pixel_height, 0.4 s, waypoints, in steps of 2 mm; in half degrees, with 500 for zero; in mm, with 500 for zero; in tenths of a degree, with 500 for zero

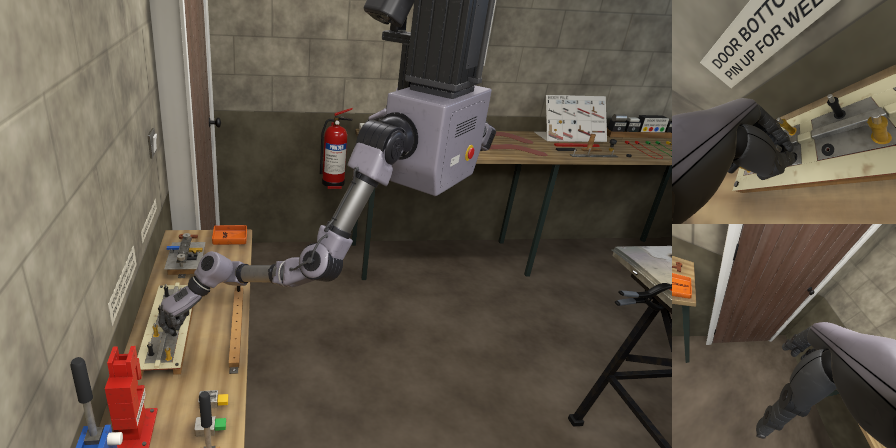R 197 676 2037, 0 100 0, -78 0 62, 96, tips 15 -12 123, 26 105 124, 5 106 125, -16 106 122, -40 102 103. L -411 993 1208, -9 99 -7, 89 11 45, 1, tips 16 -40 123, 21 -55 125, 5 -56 126, -12 -43 56, -28 -40 51. Base. Camera 1892, 3 46 89, 100 -5 0

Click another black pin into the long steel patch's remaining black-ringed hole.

R375139608 L173326450500500500503t500501500i500498500m500499500r500501500l500500500 B500500500
